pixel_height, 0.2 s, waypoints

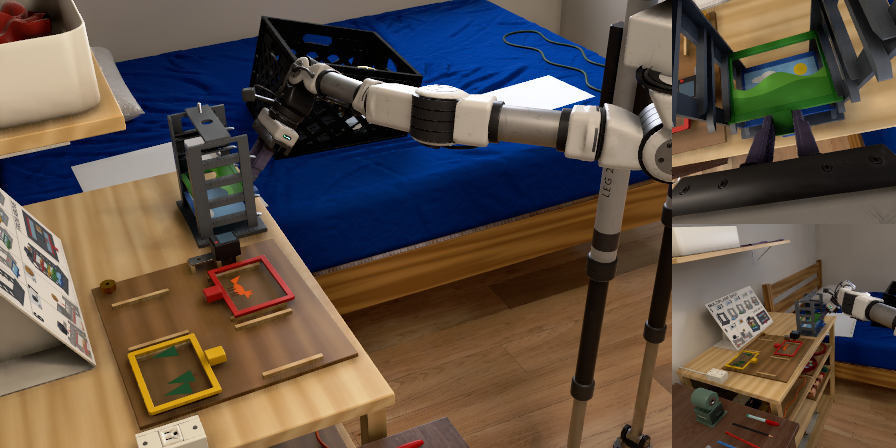R -217 787 1506, -59 77 -25, -38 2 93, 23. Base. Camera 878, -3 52 85, 100 5 0

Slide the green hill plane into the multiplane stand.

R248171090499500499525
